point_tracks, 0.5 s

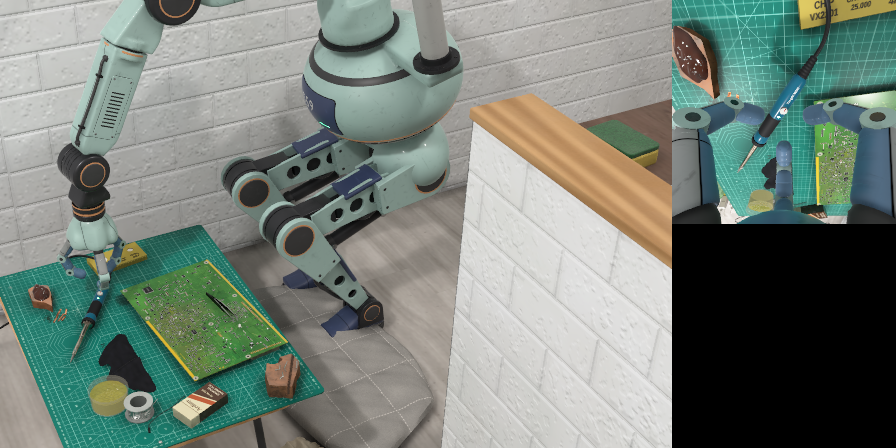R -462 106 2011, -2 83 55, 100 6 -5, 43, tips 0 -30 132, 25 15 133, -25 15 133. Base. Camera 1526, 1 -83 -55
0: (90.3, 225.9, 1.945)
1: (80.8, 276.3, 2.013)
2: (112.9, 278.5, 2.010)
3: (0.000, -0.030, 0.132)
4: (0.025, 0.015, 0.133)
5: (-0.025, 0.015, 0.133)
base: (0.000, 0.000, 0.000)

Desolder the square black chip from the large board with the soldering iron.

0: (95.8, 240.4, 1.966)
1: (86.7, 289.9, 2.034)
2: (118.7, 291.9, 2.030)
3: (0.000, -0.030, 0.133)
4: (0.026, 0.015, 0.133)
5: (-0.026, 0.015, 0.133)
